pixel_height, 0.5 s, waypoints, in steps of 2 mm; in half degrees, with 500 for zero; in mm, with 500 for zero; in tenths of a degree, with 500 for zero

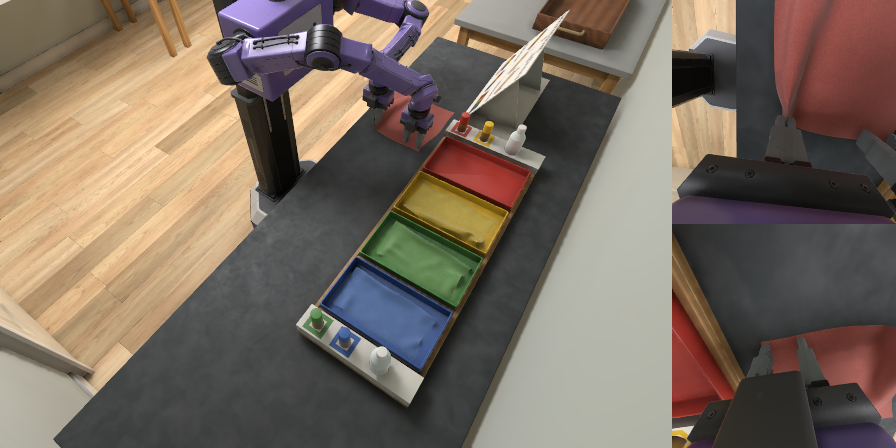R 237 978 998, -1 100 0, -81 -1 59, 36. L 119 960 1095, 0 100 0, 81 0 -59, 2. Base. Camera 1800, -2 83 56, 100 3 0

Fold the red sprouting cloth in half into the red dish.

R411142408 L376118420500500500498
